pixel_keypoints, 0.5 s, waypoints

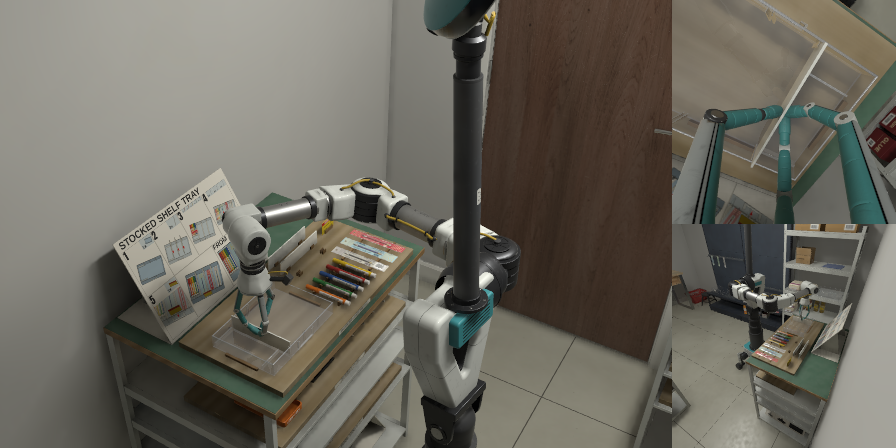R -191 267 2062, 2 81 59, -55 50 -67, 0, tips 0 -8 199, 4 3 199, -4 3 199. Base. Camera 1491, 0 -81 -59

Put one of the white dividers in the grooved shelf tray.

R419605502427655503420665501t500498500i502501500m498501500 B500500500
